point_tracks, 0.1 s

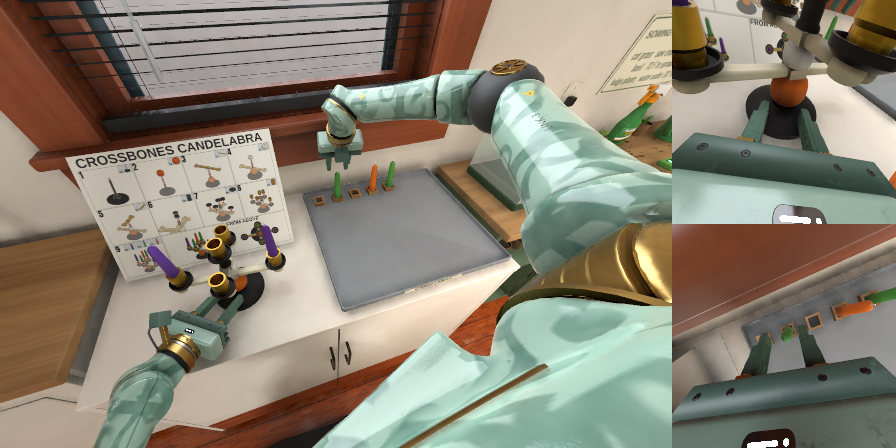R 4 -171 717, -6 35 93, 99 -10 10, 38. L -244 168 557, 27 -48 84, 96 21 -19, 41. Base. Head -37 48. Camera 551, 0 -67 -74
0: (339.3, 136.2, 0.605)
1: (326.4, 165.1, 0.714)
2: (346.2, 163.5, 0.720)
10: (185.7, 344.4, 0.456)
11: (239.0, 300.9, 0.551)
12: (215.5, 293.7, 0.562)
base: (0.000, 0.000, 0.000)
head: (-0.639, 0.833)

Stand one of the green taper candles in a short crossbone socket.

0: (339.2, 138.4, 0.611)
1: (326.4, 166.7, 0.720)
2: (346.0, 165.1, 0.726)
10: (187.6, 344.9, 0.461)
11: (240.1, 302.6, 0.557)
12: (217.1, 295.4, 0.569)
head: (-0.638, 0.834)
